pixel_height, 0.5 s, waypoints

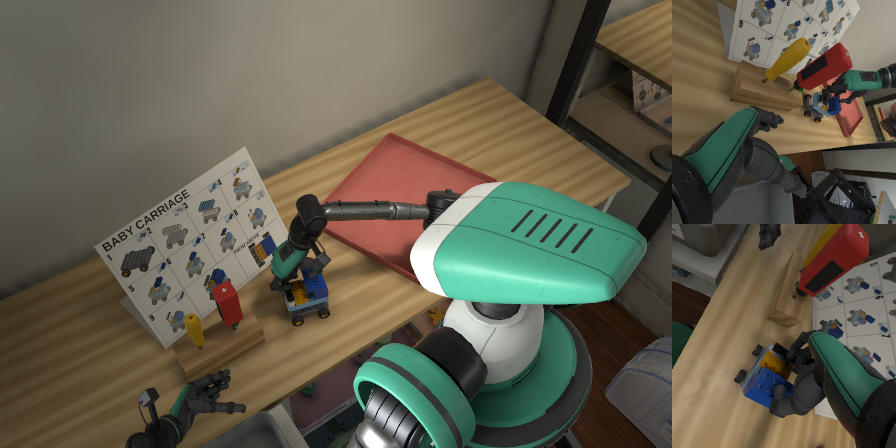R -84 1116 747, 30 95 10, -90 32 -31, 29, tips 16 17 107, 16 77 108, 6 44 74, -10 40 66, -21 39 60. L -213 1103 478, 91 27 33, 42 -45 -79, 96, tips 15 12 123, 21 -106 124, 4 -106 125, -13 -107 122, -28 -104 102. Base. Camera 1225, 0 77 64, 100 0 0

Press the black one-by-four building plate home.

R301285095500501501501t500500500i500500500m500500500r500500500l500500500 L231390121t500500500i500500500m500500500 B500500500
